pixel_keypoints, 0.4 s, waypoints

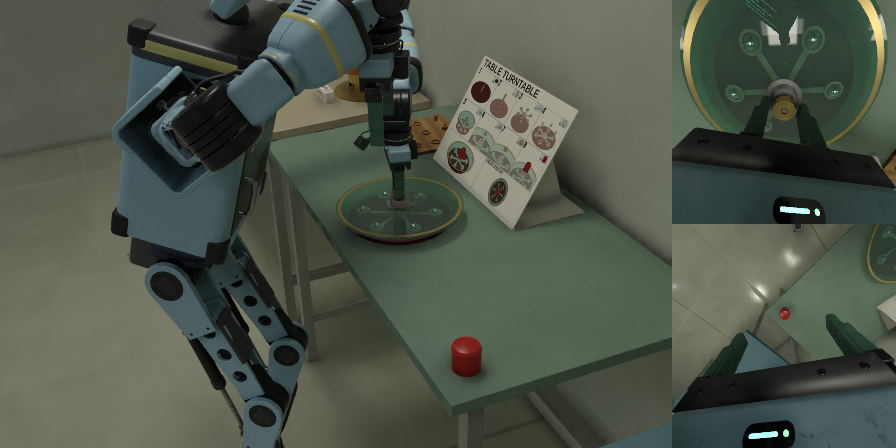R 73 -160 1285, 7 86 50, 18 -51 84, 110. L 145 -83 1898, 7 86 50, -7 -50 87, 38. Base. Camera 976, -7 -86 -50

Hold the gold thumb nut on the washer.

R542237500 L559375500550442495572450505 B500500500
